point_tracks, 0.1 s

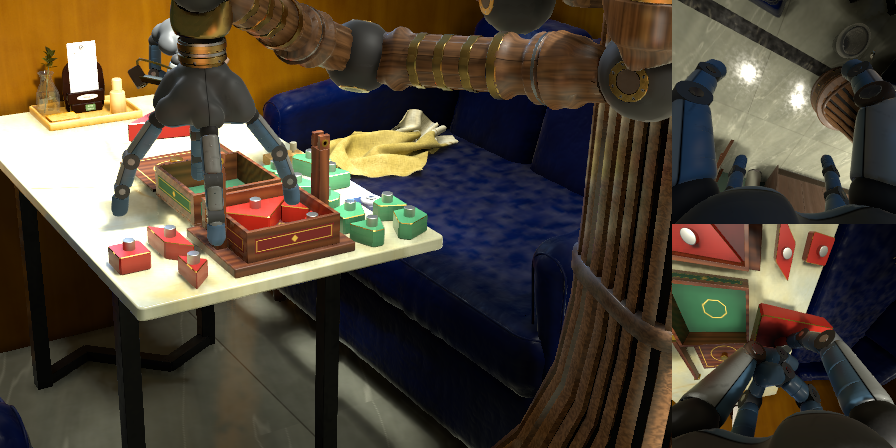R -324 -229 2133, -37 84 39, -93 -37 -8, 0, tips 0 13 156, 19 0 178, 0 -25 113, -18 -1 178. L -166 -33 1440, -1 92 39, -21 -39 90, 195, tips 0 110 179, 110 0 179, 0 -110 179, -110 0 179. Base. Camera 895, 2 -92 -39
0: (184.5, 45.8, 2.085)
1: (169.6, 104.8, 2.134)
2: (159.7, 100.8, 2.132)
3: (0.000, 0.013, 0.156)
4: (0.019, 0.000, 0.178)
5: (0.000, -0.025, 0.113)
6: (-0.018, -0.001, 0.178)
10: (203.1, 107.8, 1.393)
11: (198.0, 168.8, 1.537)
12: (215.1, 230.2, 1.343)
13: (0.000, 0.110, 0.179)
14: (0.110, 0.000, 0.179)
15: (0.000, -0.110, 0.179)
16: (-0.110, 0.000, 0.179)
base: (0.000, 0.000, 0.000)

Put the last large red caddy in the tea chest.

0: (211.1, 26.5, 2.053)
1: (195.9, 88.7, 2.092)
2: (185.7, 85.7, 2.085)
3: (0.000, 0.015, 0.155)
4: (0.006, 0.000, 0.171)
5: (0.000, -0.026, 0.114)
6: (-0.005, -0.001, 0.171)
10: (203.0, 107.5, 1.393)
11: (197.9, 168.6, 1.537)
12: (214.9, 229.9, 1.343)
